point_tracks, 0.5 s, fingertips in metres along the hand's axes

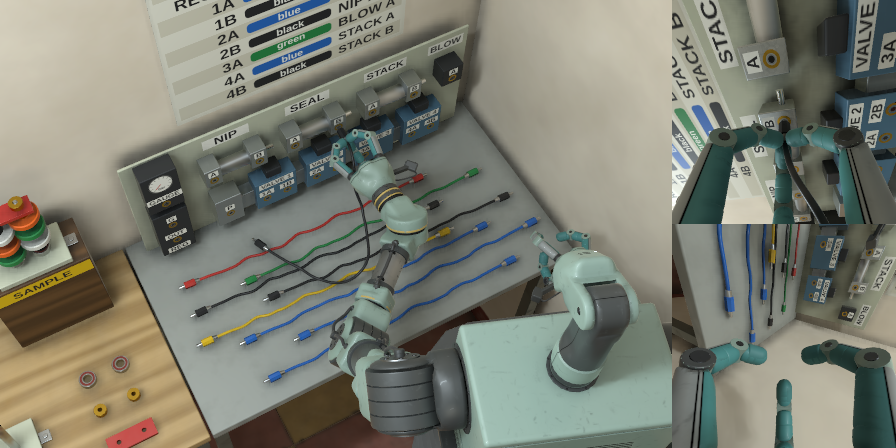R 421 36 1858, -34 -51 79, 16 -86 -48, 41, tips 0 -29 132, 25 15 133, -24 14 132. L 20 -173 1898, -50 -75 44, 30 33 90, 5, tips 0 11 134, 8 -5 133, -9 -6 134. Base. Camera 1761, -1 -51 -86
0: (577.8, 273.8, 1.763)
1: (540.8, 253.8, 1.873)
2: (549.1, 227.8, 1.843)
3 thumb: (0.000, -0.029, 0.132)
4 index: (0.025, 0.015, 0.133)
5 middle: (-0.024, 0.014, 0.132)
10: (375.1, 181.0, 1.845)
11: (346.7, 140.7, 1.909)
12: (343.1, 135.8, 1.887)
13 thumb: (0.000, 0.011, 0.134)
14 index: (0.008, -0.005, 0.133)
15 middle: (-0.009, -0.006, 0.134)
base: (0.000, 0.000, 0.000)

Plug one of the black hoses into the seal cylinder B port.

0: (578.1, 274.1, 1.762)
1: (541.1, 254.0, 1.872)
2: (549.3, 228.1, 1.842)
4 index: (0.025, 0.014, 0.133)
10: (377.0, 183.7, 1.840)
11: (348.0, 142.8, 1.902)
12: (345.2, 138.8, 1.884)
13 thumb: (0.000, -0.002, 0.124)
14 index: (-0.008, 0.005, 0.119)
15 middle: (0.008, 0.005, 0.119)
